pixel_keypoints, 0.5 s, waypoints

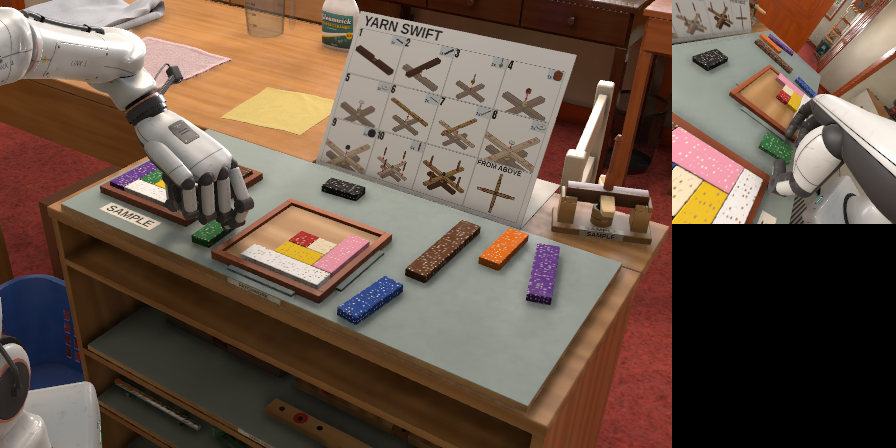R -204 0 1277, 1 86 50, 86 25 -44, 30, tips 23 30 157, 23 102 159, 9 62 105, -14 57 94, -30 55 85. Base. Camera 1563, 1 -85 -52

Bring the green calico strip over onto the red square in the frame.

R368412507367507504384515510t502512498i502488498m500500500r500500499l500500500 B500500500
